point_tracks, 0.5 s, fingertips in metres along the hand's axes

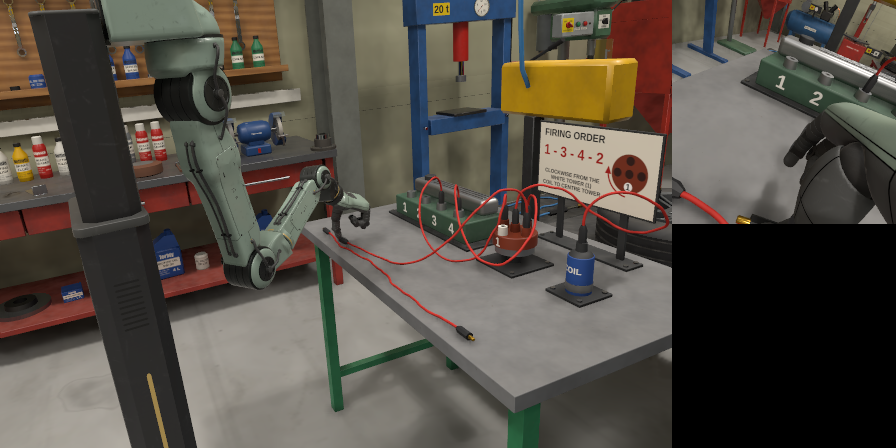R 48 15 1590, 2 81 59, 88 -29 37, 46, tips 19 12 148, 20 101 148, 8 52 90, -14 49 79. Base. Camera 575, -8 -94 -32
0: (350.1, 195.5, 1.519)
1: (341.0, 230.7, 1.578)
2: (359.3, 224.6, 1.602)
3 thumb: (0.019, 0.012, 0.148)
4 index: (0.020, 0.101, 0.148)
5 middle: (0.008, 0.052, 0.090)
6 ring: (-0.014, 0.049, 0.079)
base: (0.000, 0.000, 0.000)

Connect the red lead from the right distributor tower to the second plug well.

0: (357.7, 200.7, 1.535)
1: (348.3, 235.4, 1.593)
2: (366.3, 229.2, 1.618)
3 thumb: (0.018, 0.011, 0.148)
4 index: (0.020, 0.101, 0.149)
5 middle: (0.008, 0.052, 0.089)
6 ring: (-0.014, 0.048, 0.079)
